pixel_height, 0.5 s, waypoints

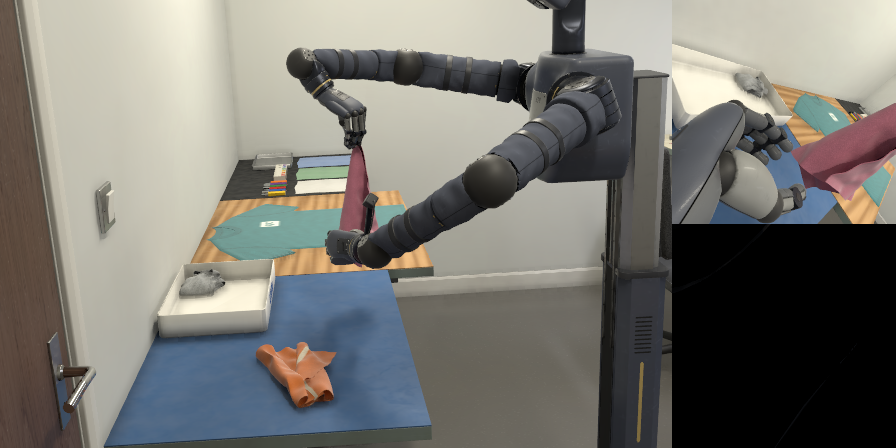R 27 320 1928, 9 98 15, 86 0 -51, 0, tips 14 44 124, 23 52 126, 4 47 125, -12 47 121, -28 49 109. L 11 518 1785, 29 24 93, 95 0 -30, 35, tips 15 -22 124, 21 -72 125, 4 -71 125, -12 -71 121, -27 -74 109. Base. Camera 748, -1 26 97, 100 6 0

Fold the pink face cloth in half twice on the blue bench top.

R354140429t503516493i497485494m501496498r500501500l500501500 L356232235500499500499t500500500i500500500m500501500l500500500 B500500500
